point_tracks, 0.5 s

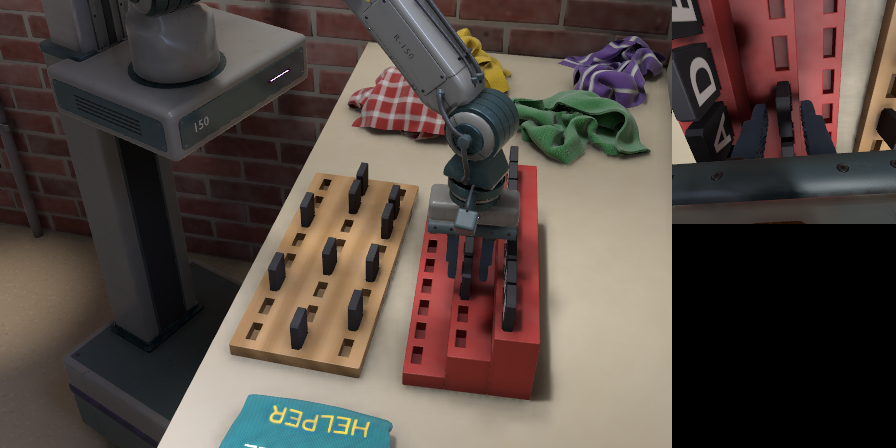R 177 60 1085, 3 79 61, -98 -9 16, 30. Base. Camera 821, -3 -79 -61
0: (473.9, 195.4, 1.012)
1: (485.8, 269.6, 1.081)
2: (448.2, 265.9, 1.089)
base: (0.000, 0.000, 0.000)

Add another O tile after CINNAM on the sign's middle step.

0: (424.3, 155.6, 1.028)
1: (439.2, 231.9, 1.096)
2: (402.7, 227.6, 1.106)
